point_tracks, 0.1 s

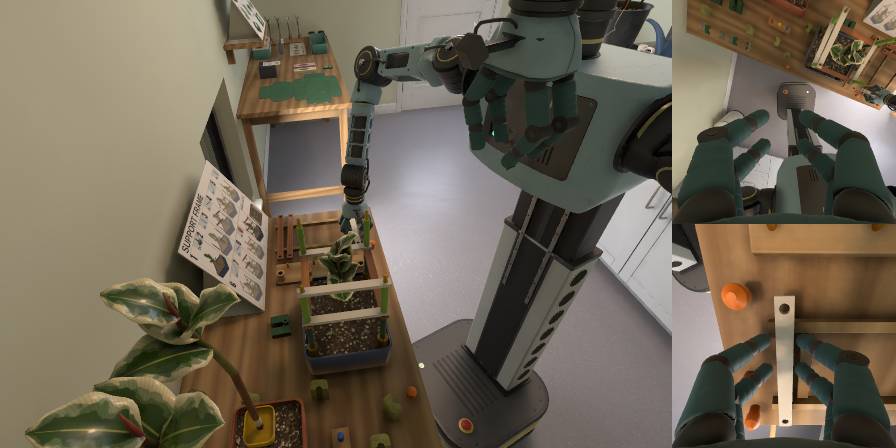R 67 26 1212, 6 76 65, -99 13 -6, 26, tips 19 -21 131, 19 21 131, -19 21 131, -19 -21 131. L 195 -92 414, 6 76 65, -45 -56 70, 30, tips 19 23 131, 19 -23 131, -19 -23 131, -19 23 131. Base. Camera 834, -6 -76 -65
0: (354.0, 202.2, 1.134)
1: (361.7, 229.8, 1.214)
2: (348.1, 231.6, 1.211)
3: (0.019, -0.021, 0.131)
4: (0.019, 0.021, 0.131)
5: (-0.019, 0.021, 0.131)
6: (-0.019, -0.021, 0.131)
10: (537.2, 25.4, 0.336)
11: (489.1, 133.7, 0.431)
12: (523.2, 151.4, 0.396)
13: (0.019, 0.023, 0.131)
14: (0.019, -0.023, 0.131)
15: (-0.019, -0.023, 0.131)
16: (-0.019, 0.023, 0.131)
base: (0.000, 0.000, 0.000)

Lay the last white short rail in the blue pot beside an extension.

0: (353.9, 202.1, 1.134)
1: (359.5, 230.0, 1.213)
2: (350.1, 231.2, 1.211)
3: (0.019, -0.015, 0.131)
4: (0.019, 0.011, 0.131)
5: (-0.019, 0.016, 0.131)
6: (-0.019, -0.011, 0.131)
10: (537.0, 25.5, 0.336)
11: (489.0, 133.8, 0.431)
12: (522.9, 151.4, 0.396)
13: (0.019, 0.023, 0.130)
14: (0.019, -0.023, 0.132)
15: (-0.019, -0.023, 0.132)
